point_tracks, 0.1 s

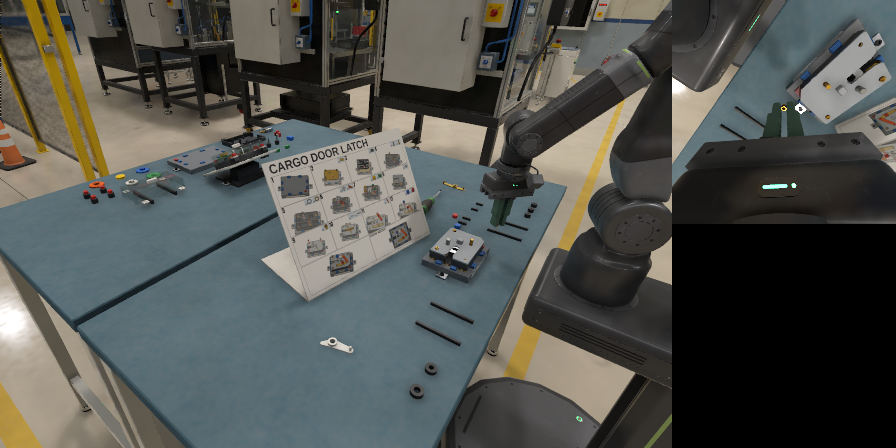R 397 -9 914, -2 85 52, -98 9 -18, 8. Base. Camera 553, 2 -86 -52
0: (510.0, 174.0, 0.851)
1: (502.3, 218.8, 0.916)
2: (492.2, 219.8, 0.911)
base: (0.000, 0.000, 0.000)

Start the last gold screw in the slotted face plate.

0: (503.2, 178.7, 0.826)
1: (493.0, 224.0, 0.892)
2: (487.6, 226.3, 0.883)
